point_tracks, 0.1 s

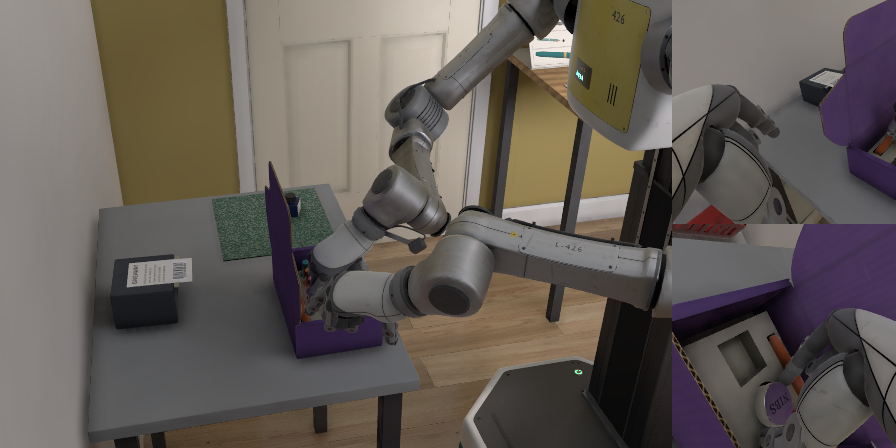R -14 128 1439, -17 68 71, -84 28 -47, 29, tips 13 18 134, 16 78 135, 7 48 69, -11 46 61. L 23 139 1151, -11 57 82, 96 27 -6, 74, tips 9 10 133, 16 -112 134, 7 -47 80, -11 -43 72. Base. Camera 898, 0 -86 -52
0: (339.1, 250.8, 1.354)
1: (339.0, 290.4, 1.451)
2: (315.7, 299.4, 1.428)
3: (0.013, 0.018, 0.134)
4: (0.016, 0.078, 0.135)
5: (0.007, 0.048, 0.069)
6: (-0.011, 0.046, 0.061)
10: (362.6, 277.2, 1.054)
11: (382.3, 329.5, 1.149)
12: (319.4, 311.1, 1.154)
13: (0.009, 0.010, 0.133)
14: (0.016, -0.112, 0.134)
15: (0.007, -0.047, 0.080)
16: (-0.011, -0.043, 0.072)
base: (0.000, 0.000, 0.000)

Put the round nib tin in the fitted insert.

0: (338.8, 251.2, 1.354)
1: (339.7, 290.3, 1.452)
2: (314.6, 300.1, 1.427)
3: (0.013, 0.017, 0.134)
4: (0.016, 0.088, 0.135)
5: (0.007, 0.047, 0.078)
6: (-0.011, 0.044, 0.069)
10: (362.4, 277.1, 1.054)
11: (382.1, 329.3, 1.149)
12: (319.4, 311.0, 1.154)
14: (0.016, -0.113, 0.135)
16: (-0.010, -0.042, 0.072)
